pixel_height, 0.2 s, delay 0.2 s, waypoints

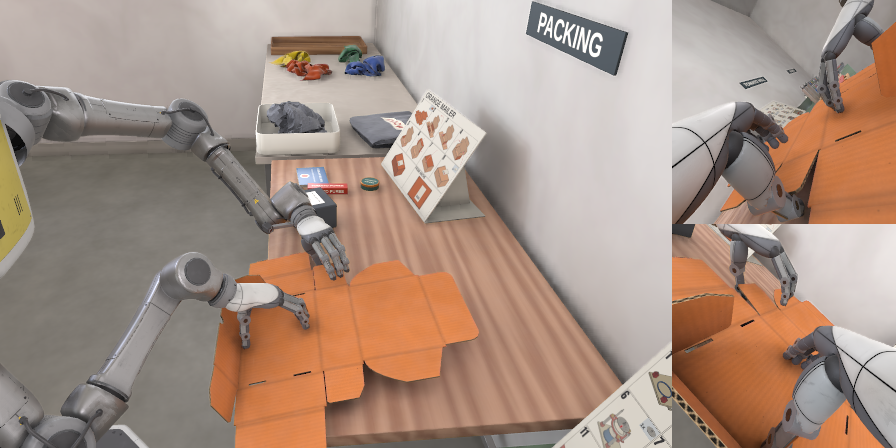R -123 736 822, 23 97 2, 91 -22 34, 104, tips 9 -12 132, 25 112 135, 6 114 135, -11 113 131. L -8 710 981, 41 77 -49, -28 61 74, 76, tips 11 -4 134, 25 -96 136, 7 -97 135, -11 -97 132. Base. Camera 756, 0 51 86, 100 -1 0

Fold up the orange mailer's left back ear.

R275333007497501524489t501511503i500500500m500497500r500500500 L328273049505502500488t500497500i500504500m500505500r500504500 B500500500
